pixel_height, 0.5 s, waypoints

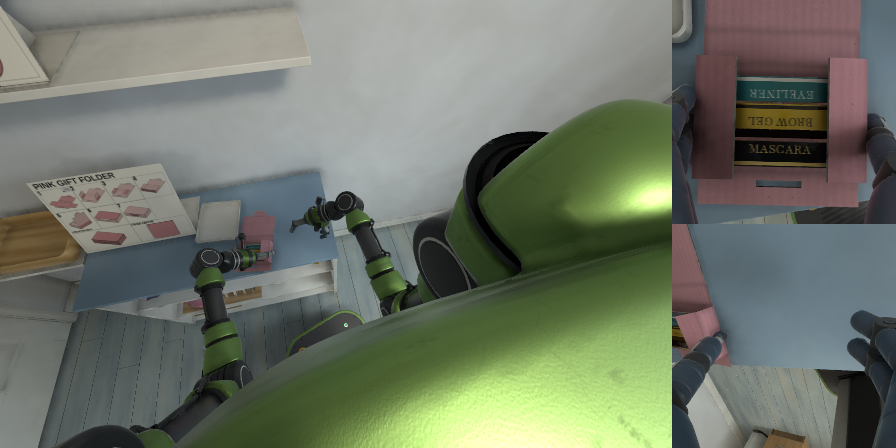R -106 808 385, -37 93 -2, 93 38 4, 100, tips 0 -59 146, 12 58 147, -12 58 147. L -319 871 327, -3 87 50, 100 4 -1, 126, tips 0 70 147, 12 -72 147, -12 -74 147. Base. Camera 893, 0 89 46, 100 0 0

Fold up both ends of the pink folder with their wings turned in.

R305233079514486505518t500491500i500509500m500509500 L253250028500500500483t500465505i500531505m500532506 B500500500
